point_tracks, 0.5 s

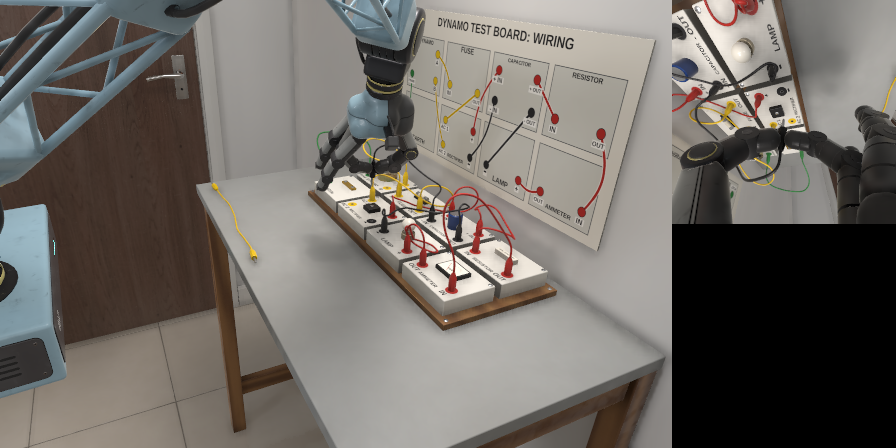R 69 -102 965, -5 67 74, -99 3 -10, 4, tips 0 -16 158, 30 96 176, 0 11 160, -30 95 177. Camera 503, 0 -89 -46
0: (378.7, 117.1, 0.876)
1: (377.4, 169.3, 0.966)
2: (365.1, 169.5, 0.964)
3: (0.000, -0.016, 0.158)
4: (0.030, 0.096, 0.176)
5: (0.000, 0.011, 0.160)
6: (-0.030, 0.095, 0.177)

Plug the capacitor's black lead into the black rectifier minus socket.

0: (374.5, 154.3, 0.905)
1: (375.7, 201.8, 0.994)
2: (365.5, 201.7, 0.994)
3: (0.000, -0.006, 0.152)
5: (0.000, -0.005, 0.150)
